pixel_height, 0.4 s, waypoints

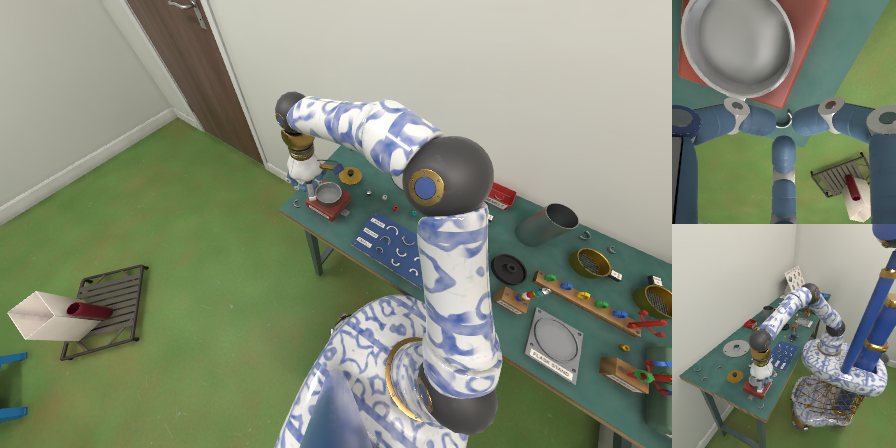R -78 534 408, 2 100 -1, -70 1 -71, 14, tips 0 -15 132, 13 7 132, -13 7 133. Base. Camera 626, 0 87 49, 100 0 0

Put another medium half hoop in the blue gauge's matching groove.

R291196070501497503501t500500500i500500500m499501500 B500500500
